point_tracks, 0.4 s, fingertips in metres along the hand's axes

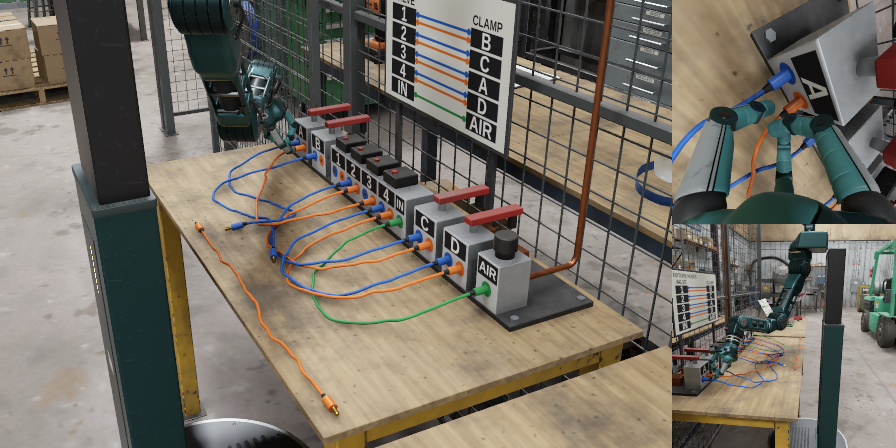R -119 -210 2080, 49 64 59, 78 -1 -63, 19, tips 0 -21 153, -10 -6 133, -18 11 150. Base. Camera 1605, -2 -90 -44
0: (265.4, 110.4, 2.009)
1: (284.5, 144.0, 2.093)
2: (295.5, 142.9, 2.068)
3 thumb: (0.000, -0.021, 0.153)
4 index: (-0.010, -0.006, 0.133)
5 middle: (-0.018, 0.011, 0.150)
base: (0.000, 0.000, 0.000)

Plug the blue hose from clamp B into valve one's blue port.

0: (266.0, 110.3, 2.009)
1: (286.3, 143.8, 2.090)
2: (295.0, 143.0, 2.070)
3 thumb: (0.000, -0.015, 0.153)
4 index: (-0.009, -0.005, 0.134)
5 middle: (-0.013, 0.007, 0.152)
